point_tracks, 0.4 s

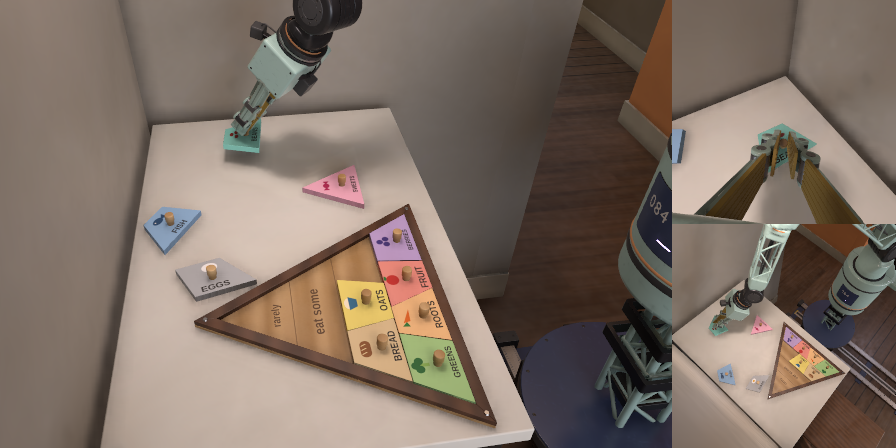R -185 -212 1196, -51 42 75, 52 -55 66, 14. Camera 698, 0 -76 -65
0: (269.6, 84.8, 1.106)
1: (239.6, 123.5, 1.184)
2: (249.9, 116.3, 1.207)

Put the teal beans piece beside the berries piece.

0: (296.9, 103.3, 1.036)
1: (265.2, 142.0, 1.119)
2: (271.1, 137.2, 1.132)
